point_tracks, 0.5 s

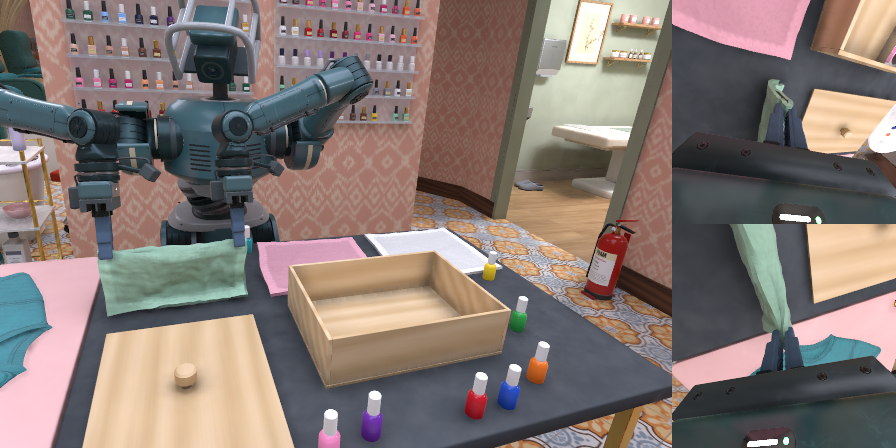R -396 48 763, 3 99 12, 34 10 -94, 5. L -184 30 838, 3 99 12, 33 10 -94, 4. Base. Camera 457, 6 -93 -36
0: (98.6, 180.8, 0.748)
1: (106.4, 249.6, 0.774)
2: (104.2, 251.9, 0.751)
10: (233.9, 175.2, 0.824)
11: (238.6, 239.8, 0.827)
12: (236.9, 238.0, 0.850)
base: (0.000, 0.000, 0.000)

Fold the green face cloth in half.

0: (103.1, 186.5, 0.789)
1: (109.8, 252.5, 0.809)
2: (108.2, 253.9, 0.790)
10: (231.7, 180.9, 0.863)
11: (236.6, 242.6, 0.863)
12: (235.1, 241.3, 0.885)
